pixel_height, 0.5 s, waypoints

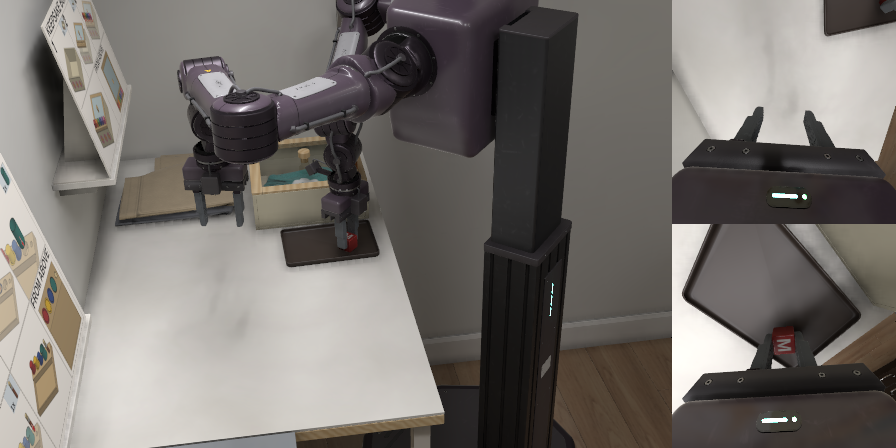R -28 1068 1681, 0 100 0, 58 0 81, 29. L -260 899 1503, 0 100 0, 99 0 -12, 58. Base. Camera 1096, -3 52 85, 100 5 0

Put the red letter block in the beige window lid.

R345212092500437500471 L221218197 B500500500
